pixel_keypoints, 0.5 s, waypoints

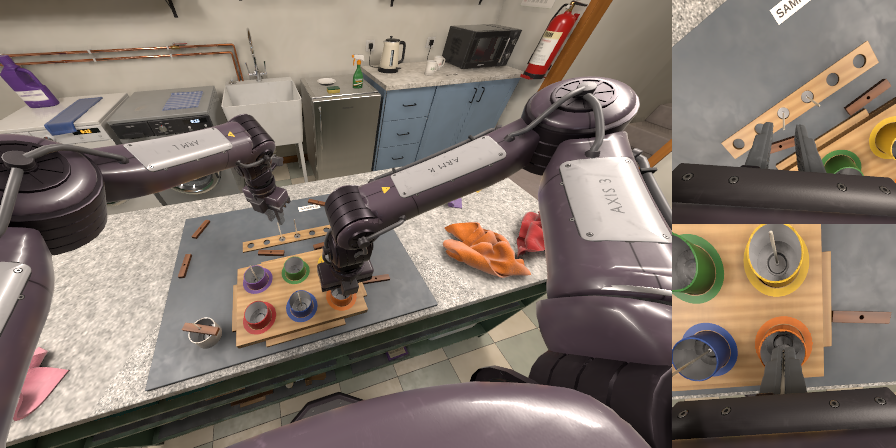R 16 159 561, -3 59 81, 96 -20 18, 2. L -177 -17 673, 5 59 80, 91 30 -28, 24. Base. Camera 599, 0 -68 -74

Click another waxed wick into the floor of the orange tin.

R508569525502600522507597519 L429459533 B500500500
